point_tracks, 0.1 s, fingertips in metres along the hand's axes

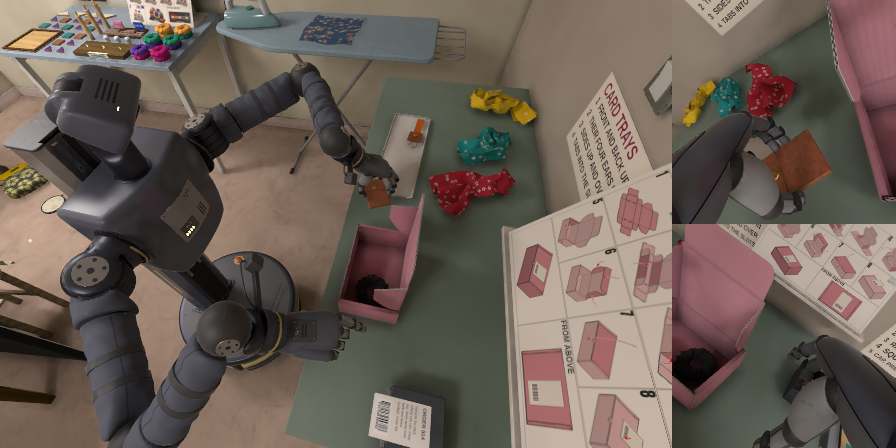R -8 200 591, 23 40 89, 97 -9 -21, 71, tips 16 -12 123, 15 106 124, 6 43 74, -10 40 66, -21 39 60. L 114 -91 885, 6 55 83, -99 16 -4, 56, tips 15 -12 124, 24 -84 125, 6 -84 125, -10 -43 56, -22 -42 51. Base. Camera 1605, -6 -56 -83
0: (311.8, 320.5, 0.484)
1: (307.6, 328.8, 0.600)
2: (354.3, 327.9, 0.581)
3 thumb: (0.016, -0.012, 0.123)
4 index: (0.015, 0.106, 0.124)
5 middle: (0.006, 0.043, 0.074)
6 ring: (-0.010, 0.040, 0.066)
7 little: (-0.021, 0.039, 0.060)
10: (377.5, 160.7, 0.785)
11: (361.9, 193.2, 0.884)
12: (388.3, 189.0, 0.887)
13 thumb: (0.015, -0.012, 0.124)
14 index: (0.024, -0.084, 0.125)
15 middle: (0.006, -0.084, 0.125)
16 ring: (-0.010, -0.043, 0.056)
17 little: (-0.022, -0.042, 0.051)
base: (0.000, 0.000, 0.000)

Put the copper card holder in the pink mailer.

0: (311.8, 320.4, 0.484)
1: (307.5, 328.8, 0.600)
2: (354.3, 327.8, 0.581)
4 index: (0.015, 0.105, 0.124)
7 little: (-0.021, 0.039, 0.059)
10: (372.6, 165.7, 0.775)
11: (359.9, 196.5, 0.876)
12: (381.9, 195.7, 0.873)
13 thumb: (0.015, -0.030, 0.121)
14 index: (0.023, -0.077, 0.126)
15 middle: (0.006, -0.073, 0.124)
16 ring: (-0.011, -0.043, 0.056)
17 little: (-0.021, -0.041, 0.051)
